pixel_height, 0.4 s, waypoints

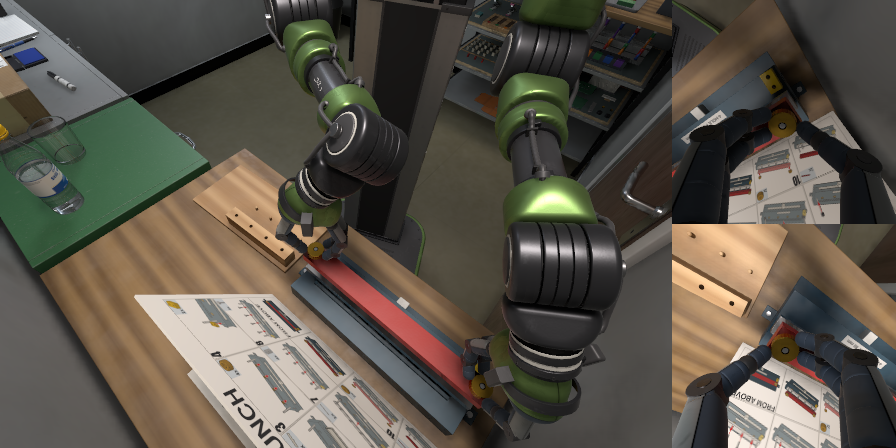R -28 476 288, 2 100 0, 100 -2 -5, 25, tips 0 -21 145, 12 20 147, -12 21 147. L 206 476 73, 0 100 3, 15 3 -99, 25, tips 0 22 145, 12 -21 148, -12 -19 147. Base. Camera 604, 1 82 58, 100 -2 0

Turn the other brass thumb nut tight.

R314246128501426500504t500499500i500503500m500502500 L484385129500416500502i500497499m500497500 B500499500
